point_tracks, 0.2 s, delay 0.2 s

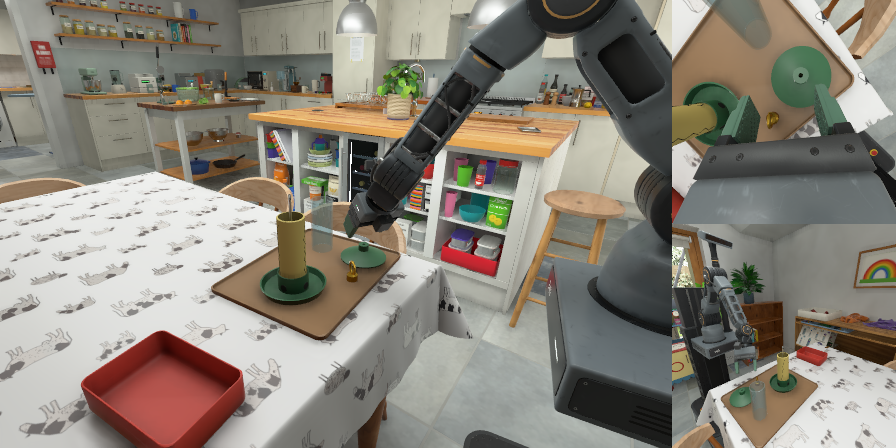R 65 4 797, -27 50 83, 91 -15 38, 68. Camera 444, 1 -92 -40
0: (383.6, 195.1, 0.698)
1: (346.2, 227.6, 0.781)
2: (380.2, 221.7, 0.814)

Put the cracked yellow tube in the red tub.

0: (368.4, 174.7, 0.620)
1: (322.4, 215.9, 0.688)
2: (363.6, 206.6, 0.740)
